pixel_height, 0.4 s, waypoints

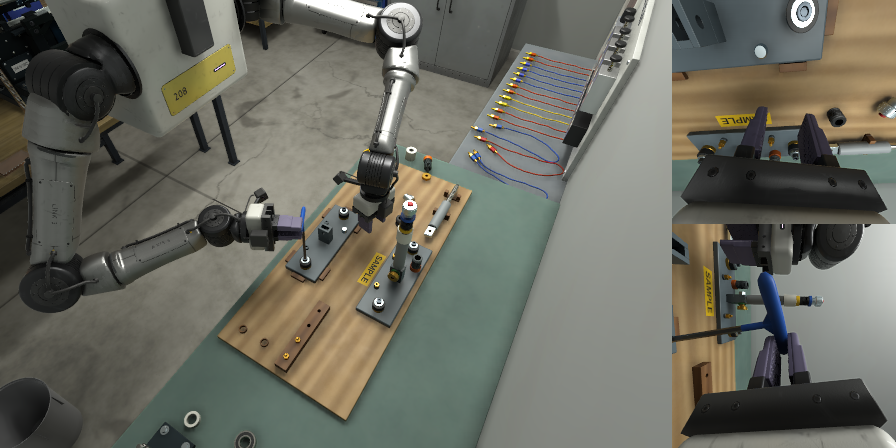R -94 680 552, 100 1 -3, 2 -98 20, 13. L 82 773 651, 0 100 0, 72 -1 69, 40. Base. Camera 865, -1 77 64, 100 1 0

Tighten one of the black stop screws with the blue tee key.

R296228183504500500488 L371219091 B500500500
